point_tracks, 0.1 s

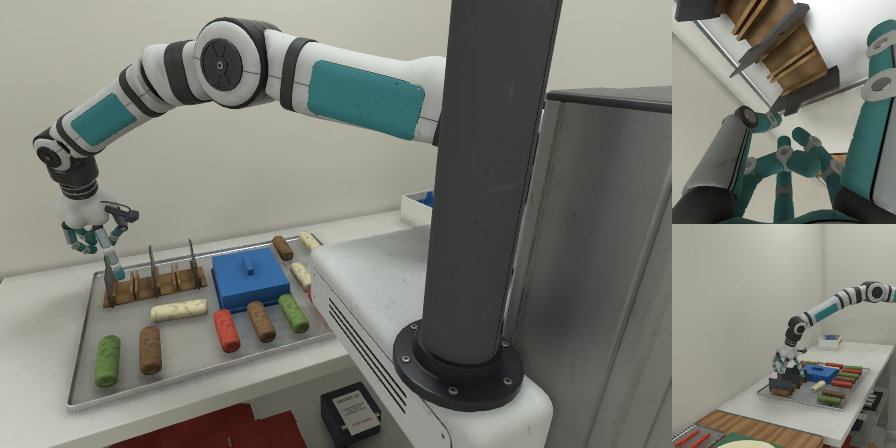R -508 40 875, -16 70 70, -91 16 -37, 20, tips 0 -18 146, 111 -36 130, 11 15 147, -10 15 147, 20 6 93. Base. Camera 1375, 0 -92 -39
0: (84.3, 200.5, 0.791)
1: (109.8, 239.8, 0.882)
2: (88.6, 243.1, 0.867)
3: (0.000, -0.018, 0.146)
4: (0.111, -0.036, 0.130)
5: (0.011, 0.015, 0.147)
6: (-0.010, 0.015, 0.147)
7: (0.020, 0.006, 0.093)
base: (0.000, 0.000, 0.000)

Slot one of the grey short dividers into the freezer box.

0: (85.6, 200.2, 0.791)
1: (111.0, 239.6, 0.882)
2: (89.7, 242.9, 0.867)
3: (0.000, -0.019, 0.146)
4: (0.111, -0.037, 0.129)
5: (0.011, 0.016, 0.147)
6: (-0.011, 0.015, 0.147)
